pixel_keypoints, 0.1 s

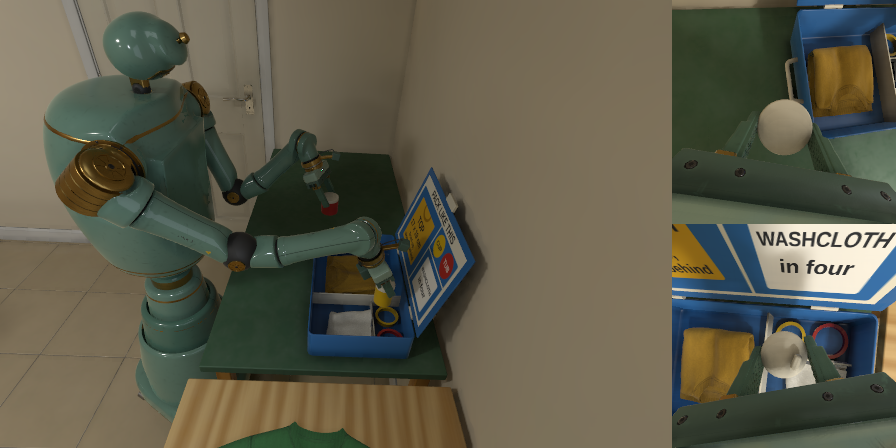R 134 163 956, 36 65 66, 30 59 -75, 50. L -23 -86 1216, 39 82 41, -33 54 -77, 59. Base. Camera 1597, 5 -80 -59

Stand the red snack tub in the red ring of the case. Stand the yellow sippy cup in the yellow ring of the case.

R539558516548584510557608518 L478415500488469503495454497
